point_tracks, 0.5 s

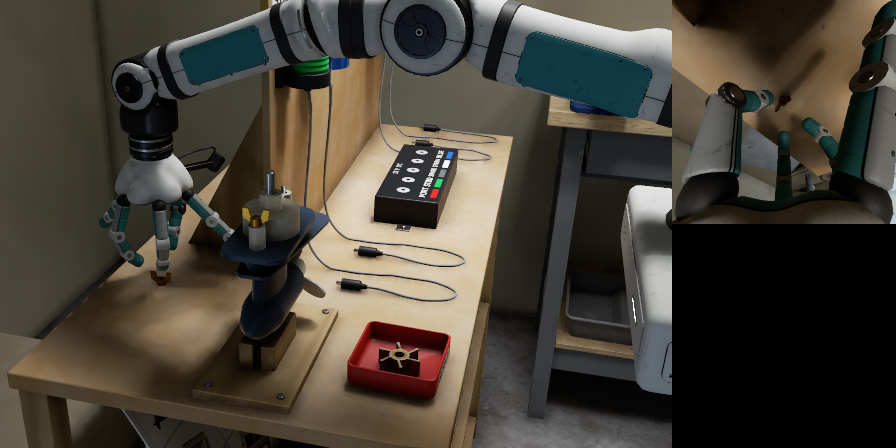R -256 39 1217, -2 91 41, -31 39 -87, 50, tips 0 -33 147, 112 -36 130, 19 27 147, -19 27 147, -112 -36 130. Base. Camera 606, 2 -91 -42
0: (152.4, 172.5, 1.167)
1: (170.2, 240.1, 1.247)
2: (146.2, 260.2, 1.187)
3: (0.000, -0.033, 0.147)
4: (0.112, -0.036, 0.130)
5: (0.019, 0.027, 0.147)
6: (-0.019, 0.027, 0.147)
7: (-0.112, -0.036, 0.130)
base: (0.000, 0.000, 0.000)

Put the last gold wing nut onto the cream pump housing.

0: (153.2, 180.2, 1.173)
1: (169.9, 246.6, 1.253)
2: (147.4, 267.4, 1.192)
4: (0.113, -0.037, 0.129)
6: (-0.019, 0.026, 0.147)
7: (-0.113, -0.037, 0.129)
